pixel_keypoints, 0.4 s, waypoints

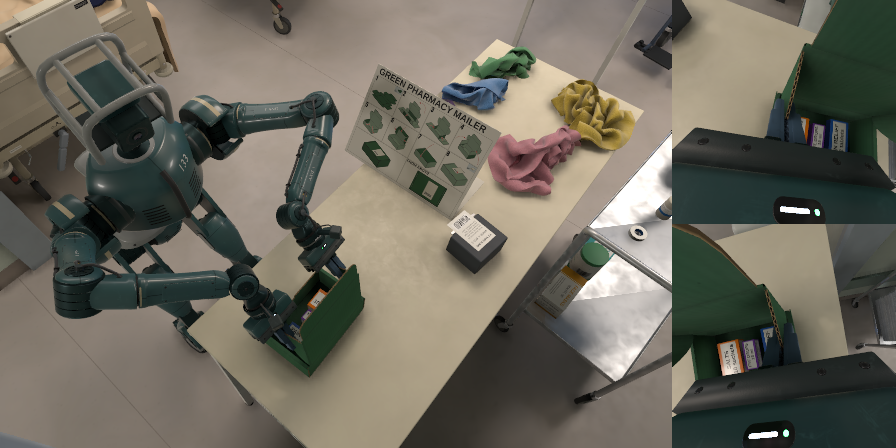R -102 273 1124, 45 73 51, -62 67 -41, 3. L 21 131 1215, 59 73 36, -59 69 -43, 2. Base. Camera 1248, 0 -53 -85

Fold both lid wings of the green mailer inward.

R419618542454664522446678521 L466531539498584516504571519 B500500500
